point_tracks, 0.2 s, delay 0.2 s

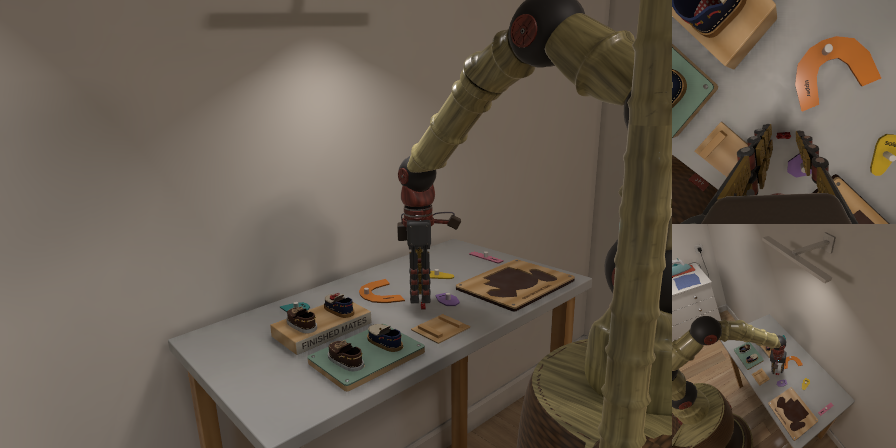R 196 154 1216, 7 96 29, 12 -29 95, 38. Base. Camera 559, -7 -95 -29
0: (417.8, 240.5, 1.182)
1: (419.3, 294.3, 1.189)
2: (418.5, 284.2, 1.243)
base: (0.000, 0.000, 0.000)

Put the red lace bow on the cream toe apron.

0: (417.3, 244.4, 1.183)
1: (419.2, 298.1, 1.190)
2: (418.1, 287.7, 1.245)
